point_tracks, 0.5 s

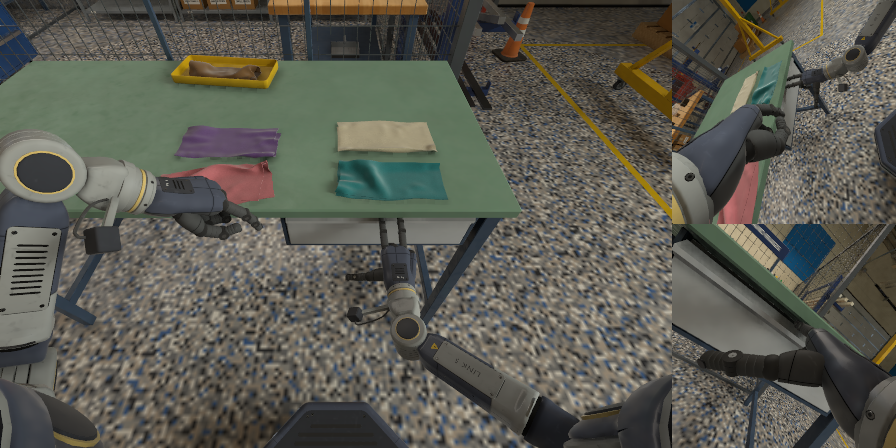R 122 77 754, 0 -11 99, 0 -99 -11, 72, tips 107 0 79, 26 142 99, 5 33 82, -17 143 99, -26 56 112. L -195 22 504, 5 59 80, -86 43 -26, 0, tips 33 -78 95, 28 -110 121, 6 -40 64, -10 -38 59, -22 -37 54. Base. Head 0 52. Camera 1374, 0 -61 -79
0: (392.7, 265.3, 0.635)
1: (383.2, 271.4, 0.759)
2: (383.6, 235.5, 0.749)
3: (0.107, 0.000, 0.079)
4: (0.026, 0.142, 0.099)
5: (0.005, 0.033, 0.082)
6: (-0.017, 0.143, 0.099)
7: (-0.026, 0.056, 0.112)
10: (187.5, 186.6, 0.407)
11: (213.6, 238.4, 0.501)
12: (225.1, 233.2, 0.506)
13: (0.033, -0.078, 0.095)
14: (0.028, -0.110, 0.121)
15: (0.006, -0.040, 0.064)
16: (-0.010, -0.038, 0.059)
17: (-0.022, -0.037, 0.054)
base: (0.000, 0.000, 0.000)
head: (-0.001, 0.909)

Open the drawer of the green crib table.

0: (392.7, 262.9, 0.637)
1: (383.2, 269.5, 0.761)
2: (383.7, 233.5, 0.752)
3: (0.108, 0.000, 0.079)
4: (0.026, 0.145, 0.095)
6: (-0.018, 0.143, 0.099)
7: (-0.021, 0.055, 0.111)
10: (187.4, 186.7, 0.407)
11: (213.6, 238.5, 0.501)
12: (225.0, 233.2, 0.506)
13: (0.033, -0.078, 0.094)
16: (-0.010, -0.037, 0.059)
17: (-0.022, -0.037, 0.055)
